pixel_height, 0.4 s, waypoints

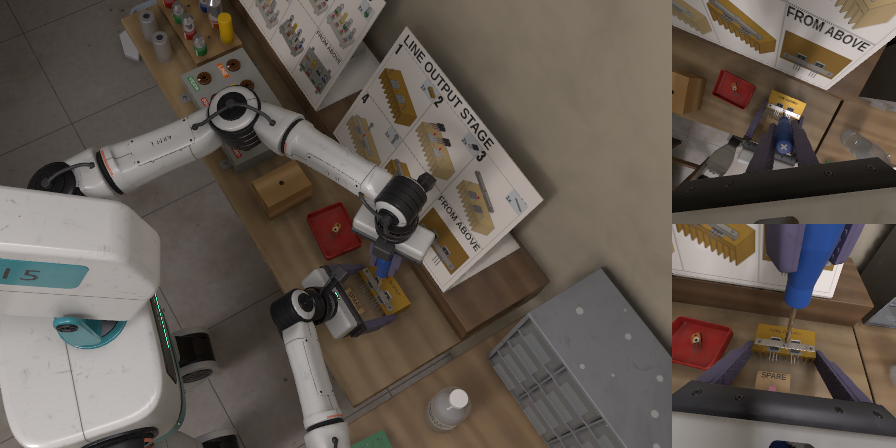R 132 1386 470, 61 71 36, 51 0 -86, 112. L 140 1228 475, 1 100 0, 88 -1 -48, 27. Base. Camera 1415, 4 91 41, 100 -4 0

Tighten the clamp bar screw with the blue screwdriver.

R372293029500500500490 L384263187500427501473 B500500500
